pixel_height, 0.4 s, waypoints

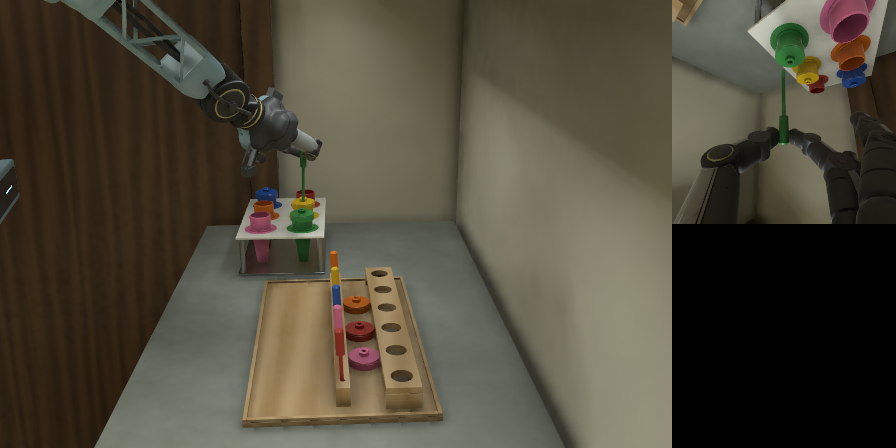R -74 320 1346, 44 55 71, -83 -6 56, 7, tips 0 -17 175, 30 95 176, 0 14 178, -30 95 176. Camera 570, -1 33 94, 100 2 0

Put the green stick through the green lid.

R296154240507500497493t500506498i500500500m500488495r500500500
